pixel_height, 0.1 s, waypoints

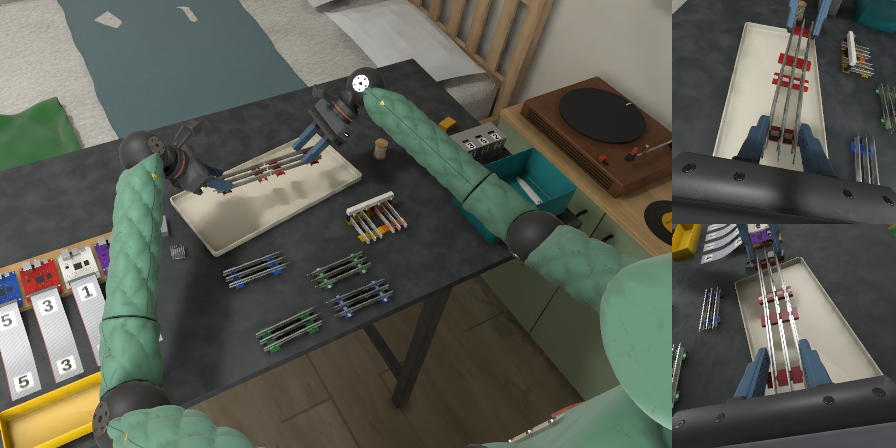R -11 942 1022, -65 67 -35, -48 0 88, 38. L -186 943 922, 63 68 38, 52 1 -86, 38. Camera 1058, 5 76 65, 100 -7 0

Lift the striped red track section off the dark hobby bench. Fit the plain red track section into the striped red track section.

R298151117499495501462 L224177116501500499490
